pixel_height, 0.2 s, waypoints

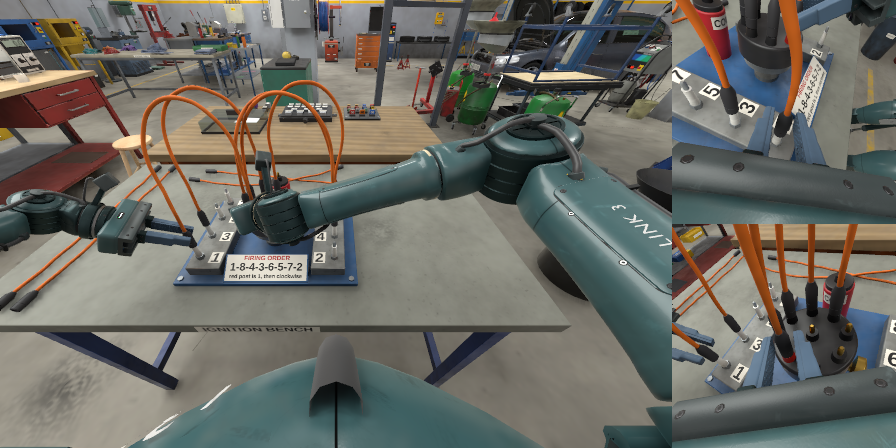R -176 307 382, -50 49 71, 82 1 57, 24. L -327 350 339, 83 51 22, 26 0 -97, 24. Base. Head 0 43. Camera 466, 0 68 73, 100 0 0

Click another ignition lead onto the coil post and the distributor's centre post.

R255207164500500500500 L177235121500500501500 B500500500 E500500
